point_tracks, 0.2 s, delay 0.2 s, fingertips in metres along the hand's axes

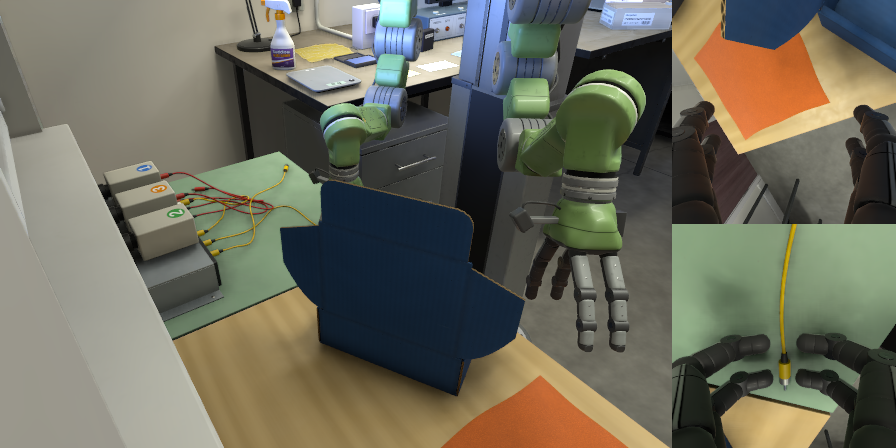R 20 26 1056, 2 83 56, 60 -46 65, 21, tips 18 -19 130, 18 18 130, -18 18 130, -18 -18 130. L 301 114 618, -2 97 24, -2 -24 97, 126, tips 18 74 147, 18 -74 147, -18 -74 147, -18 74 147. Base. Camera 619, -2 -83 -55
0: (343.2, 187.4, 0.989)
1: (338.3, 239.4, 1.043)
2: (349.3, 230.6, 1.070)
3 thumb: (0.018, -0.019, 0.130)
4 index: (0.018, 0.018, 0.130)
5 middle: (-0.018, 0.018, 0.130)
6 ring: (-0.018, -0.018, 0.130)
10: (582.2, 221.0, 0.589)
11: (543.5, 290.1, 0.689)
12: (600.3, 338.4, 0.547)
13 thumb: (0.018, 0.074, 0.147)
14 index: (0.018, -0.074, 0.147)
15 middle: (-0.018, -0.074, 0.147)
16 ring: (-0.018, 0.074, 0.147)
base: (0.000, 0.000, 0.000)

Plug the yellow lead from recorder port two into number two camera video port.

0: (342.9, 193.6, 0.997)
1: (339.8, 243.5, 1.055)
2: (347.4, 237.3, 1.074)
3 thumb: (0.018, -0.016, 0.130)
4 index: (0.018, 0.015, 0.129)
5 middle: (-0.018, 0.014, 0.129)
6 ring: (-0.018, -0.014, 0.129)
10: (582.0, 220.9, 0.589)
11: (543.3, 290.1, 0.689)
12: (600.1, 338.3, 0.547)
